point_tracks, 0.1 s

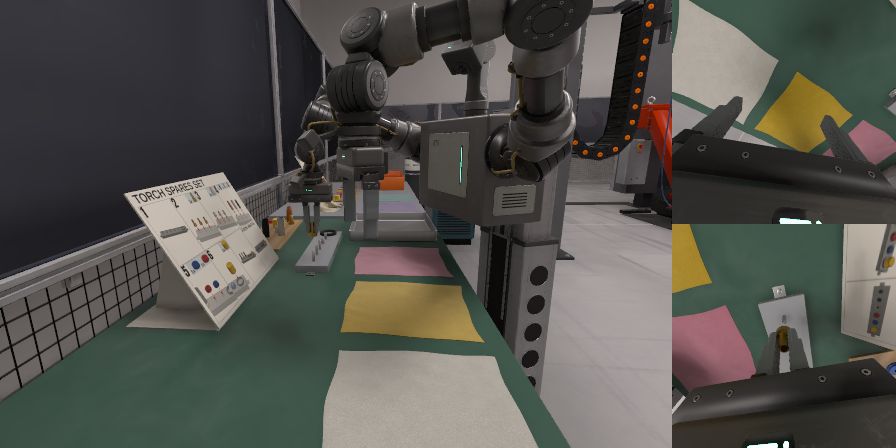R -64 10 984, 3 98 22, -99 0 11, 13. L 38 -4 598, 3 97 23, -22 -22 95, 110. Base. Camera 349, -3 -97 -23
0: (309.5, 182.6, 0.958)
1: (317.4, 226.8, 0.983)
2: (305.4, 226.8, 0.986)
10: (357.3, 146.3, 0.571)
11: (348.2, 213.1, 0.660)
12: (370.6, 229.8, 0.536)
base: (0.000, 0.000, 0.000)

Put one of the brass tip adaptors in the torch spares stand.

0: (309.5, 183.7, 0.959)
1: (315.0, 227.9, 0.984)
2: (307.8, 227.9, 0.986)
10: (357.3, 146.2, 0.571)
11: (348.2, 213.1, 0.660)
12: (370.6, 229.7, 0.537)
base: (0.000, 0.000, 0.001)
